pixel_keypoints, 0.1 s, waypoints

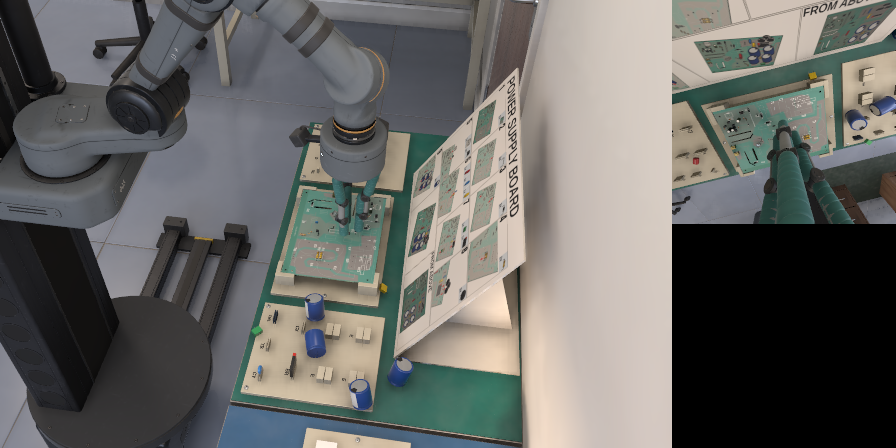R 23 -1 1231, -2 69 73, 35 68 -64, 15. Base. Camera 1775, 0 -68 -73

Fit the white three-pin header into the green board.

R530398520524467517531484520 B500500500
